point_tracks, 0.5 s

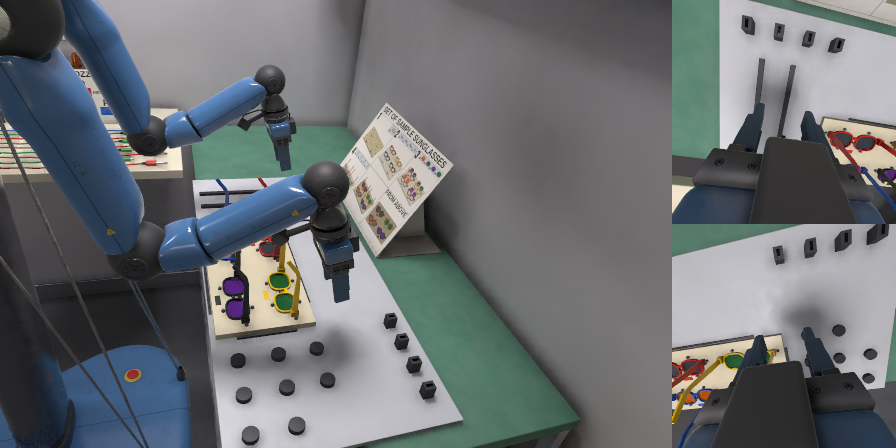R 0 113 868, 7 79 61, 30 56 -77, 54. L -145 -174 1261, 7 80 60, 30 55 -78, 54. Base. Camera 1503, 13 -83 -54
0: (330.1, 233.5, 0.795)
1: (329.6, 270.2, 0.896)
2: (341.3, 296.2, 0.839)
10: (275.5, 118.9, 1.189)
11: (285.0, 165.8, 1.232)
12: (279.4, 153.8, 1.289)
base: (0.000, 0.000, 0.000)

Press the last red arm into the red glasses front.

0: (351.0, 261.1, 0.728)
1: (347.8, 298.1, 0.828)
2: (362.0, 328.1, 0.771)
10: (275.6, 119.0, 1.189)
11: (285.1, 165.9, 1.232)
12: (279.5, 153.9, 1.290)
